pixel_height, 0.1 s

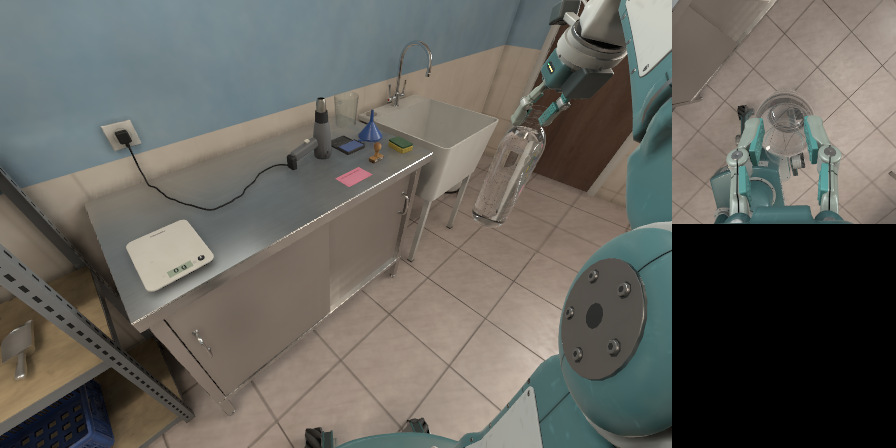R 304 167 430, 1 92 39, 100 0 -2, 31. Base. Head -5 42. Camera 879, 0 67 74, 100 0 0

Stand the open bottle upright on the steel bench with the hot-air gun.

R533116714500500500490 B504503508
